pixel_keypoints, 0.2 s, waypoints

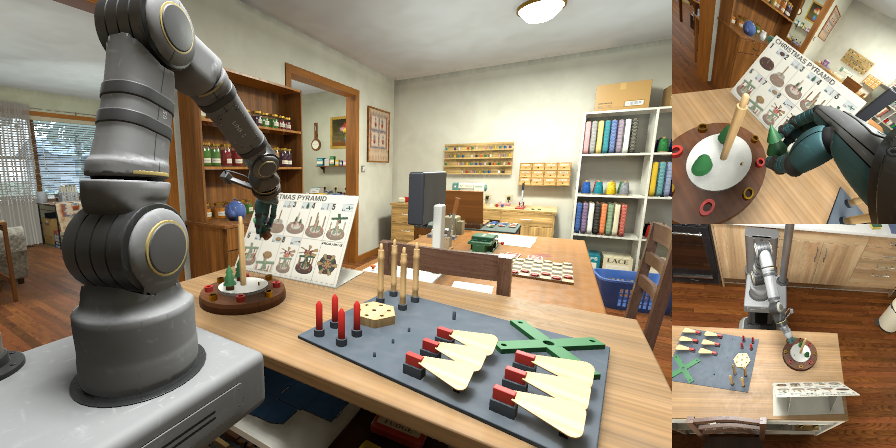R -186 8 868, -25 92 31, 26 -25 93, 20, tips 13 20 105, 20 53 105, 5 53 106. Base. Camera 1190, 0 -99 -16

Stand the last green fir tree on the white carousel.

R442435529422496540426493524t500507499i500497499m500498499 B500500500
